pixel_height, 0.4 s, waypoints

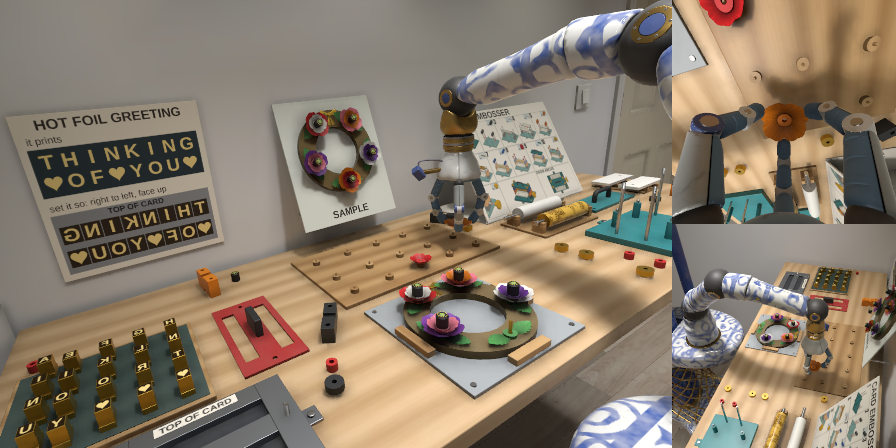R 236 276 766, 1 100 0, 26 -1 97, 52, tips 0 -33 146, 30 17 146, -29 17 146. Base. Camera 344, -3 32 95, 100 9 0

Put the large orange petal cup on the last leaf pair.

R472233074499520500485t500501499i498499499m502499499 B500500500
